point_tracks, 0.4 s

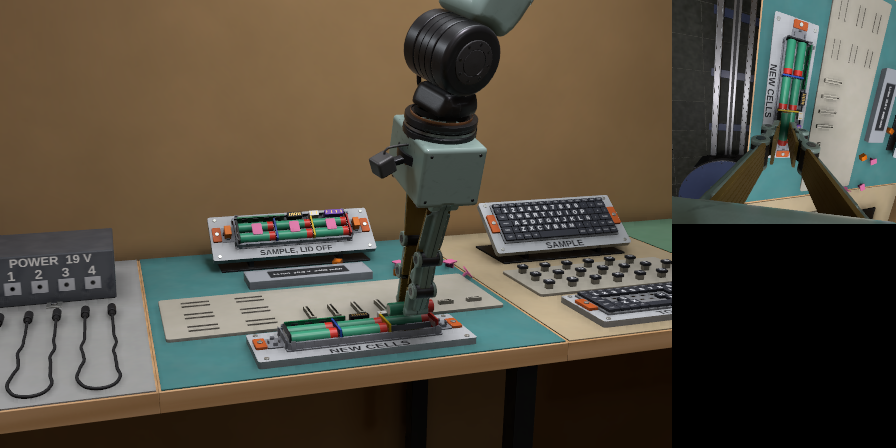R 106 96 1079, -8 88 47, -26 -48 84, 17. Base. Camera 421, 0 -97 -24
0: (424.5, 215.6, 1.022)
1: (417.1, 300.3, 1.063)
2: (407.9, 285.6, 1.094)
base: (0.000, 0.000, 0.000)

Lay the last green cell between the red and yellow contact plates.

0: (424.1, 217.6, 1.022)
1: (416.9, 300.8, 1.066)
2: (409.3, 288.8, 1.091)
